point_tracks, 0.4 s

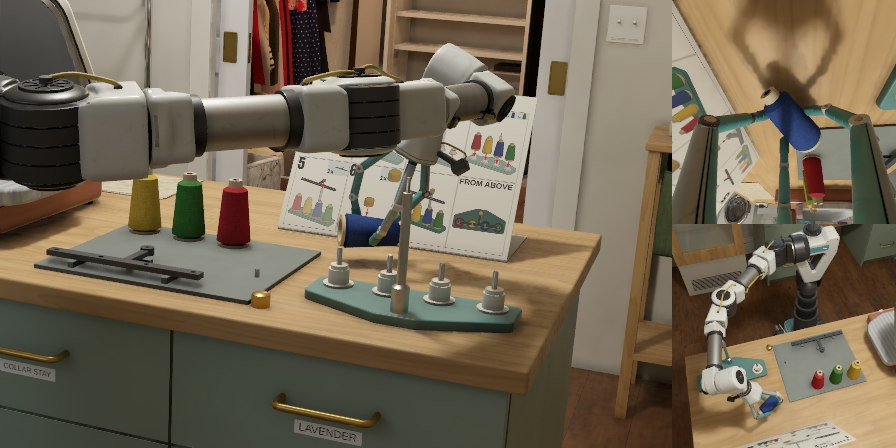R 61 4 1837, -41 81 42, -78 -8 -62, 53, tips 0 -30 199, 36 19 200, -24 15 199. Base. Camera 1414, 6 -97 -25
0: (404.0, 165.2, 1.787)
1: (388.5, 227.1, 1.860)
2: (355.0, 223.6, 1.815)
3: (0.000, -0.030, 0.199)
4: (0.036, 0.019, 0.200)
5: (-0.024, 0.015, 0.199)
base: (0.000, 0.000, 0.000)

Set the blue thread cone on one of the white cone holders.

0: (406.4, 130.4, 1.774)
1: (387.3, 194.1, 1.841)
2: (360.8, 190.7, 1.805)
3: (0.001, -0.026, 0.198)
4: (0.016, 0.010, 0.196)
5: (-0.015, 0.017, 0.197)
